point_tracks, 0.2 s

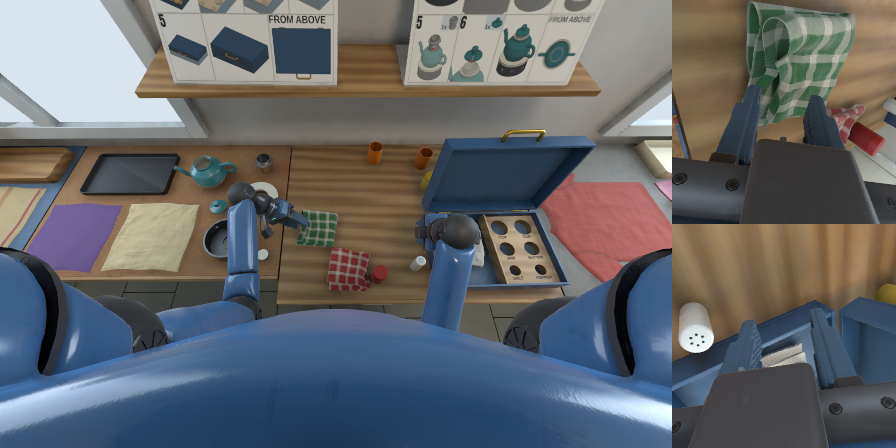R 260 25 735, 0 4 100, 0 -100 4, 44. L -125 -2 833, 61 34 71, 79 -21 -58, 39. Base. Head 0 63. Camera 798, 0 -45 -89
0: (437.2, 231.1, 0.615)
1: (420.7, 241.8, 0.734)
2: (420.5, 220.8, 0.736)
10: (270.7, 208.8, 0.747)
11: (304.9, 220.5, 0.815)
12: (292.8, 224.1, 0.850)
base: (0.000, 0.000, 0.000)
head: (0.002, 1.099)

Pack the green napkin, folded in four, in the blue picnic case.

0: (437.2, 231.1, 0.615)
1: (420.7, 241.8, 0.734)
2: (420.5, 220.7, 0.737)
10: (265.5, 206.4, 0.730)
11: (300.9, 218.0, 0.799)
12: (288.7, 221.5, 0.833)
